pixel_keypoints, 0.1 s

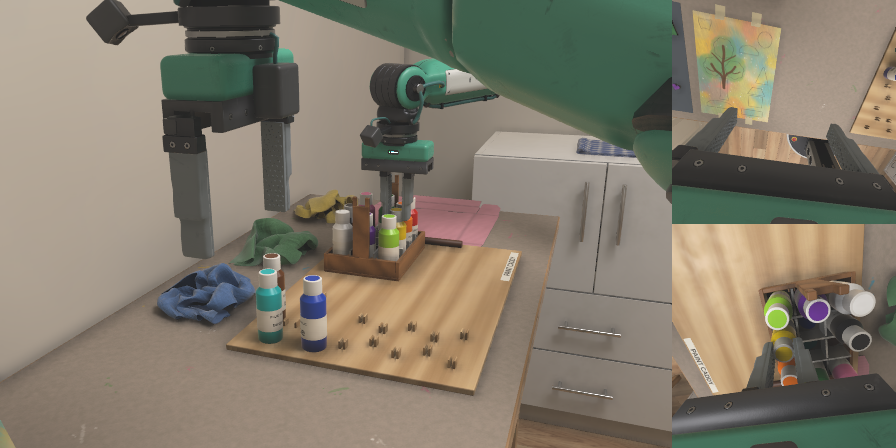R 102 -20 1113, 1 95 30, -93 -10 35, 23. L -72 -6 501, 1 95 30, 37 -28 89, 110. Base. Camera 1242, -1 -95 -30

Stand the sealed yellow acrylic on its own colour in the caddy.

R560376500575483498543478503 L396244501443455501358525501 B500500500
